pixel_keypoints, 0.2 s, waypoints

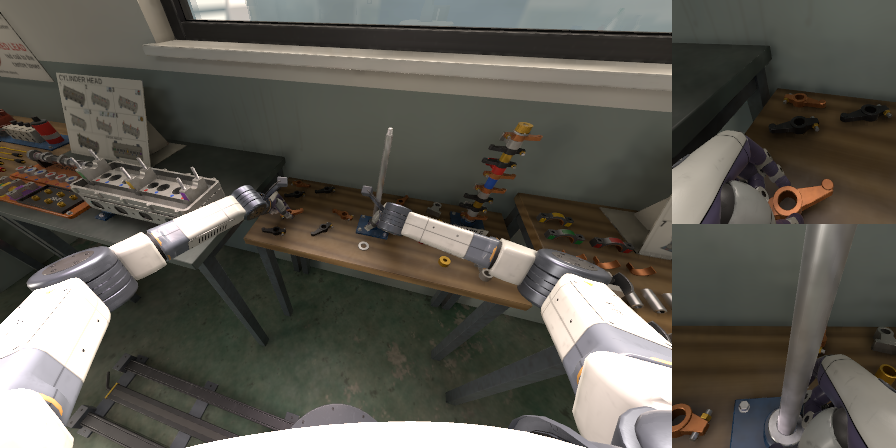R 130 -9 781, -38 37 85, 64 -55 53, 25, tips 16 19 107, 16 73 108, 6 45 63, -10 43 56, -22 42 51. L -168 -42 801, 46 47 75, 38 66 -64, 12, tips 14 -27 124, 15 -66 125, 6 -44 67, -10 -40 59, -21 -40 54. Base. Head -4 46. Camera 583, 0 -69 -72

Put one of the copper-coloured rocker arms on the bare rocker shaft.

R556472499531501496540488503t500499500i500504499m500500507r500498506l501498505 L428449491452481497451476487t502484495i502516495m500500497r500499498l500500498 B500500500 E500500
